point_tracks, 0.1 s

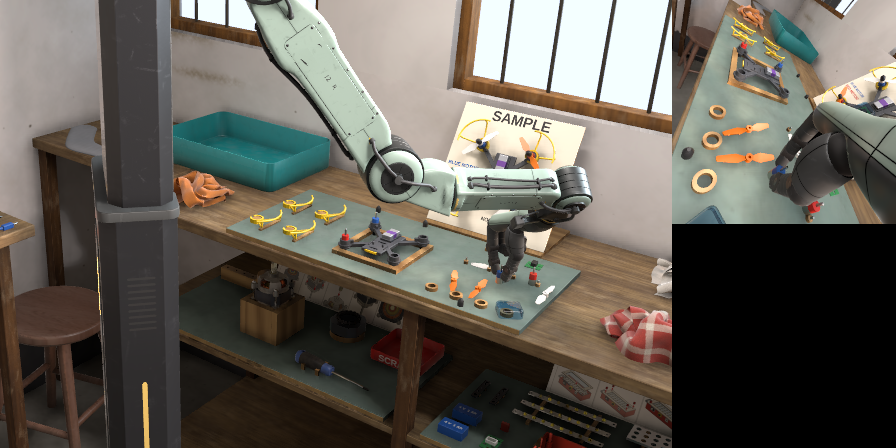R 334 92 1810, -8 89 45, -43 -43 79, 2, tips 20 39 149, 22 68 150, 8 53 83, -14 49 74. Base. Camera 838, 6 -92 -40
0: (509.9, 215.2, 1.757)
1: (503.2, 271.0, 1.802)
2: (496.9, 265.8, 1.819)
3: (0.020, 0.039, 0.149)
4: (0.022, 0.068, 0.150)
5: (0.008, 0.053, 0.083)
6: (-0.014, 0.049, 0.074)
base: (0.000, 0.000, 0.000)

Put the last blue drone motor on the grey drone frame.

0: (496.0, 202.4, 1.757)
1: (489.2, 258.2, 1.802)
2: (483.6, 253.6, 1.818)
3: (0.021, 0.055, 0.144)
4: (0.025, 0.052, 0.144)
5: (0.008, 0.053, 0.080)
6: (-0.014, 0.050, 0.071)
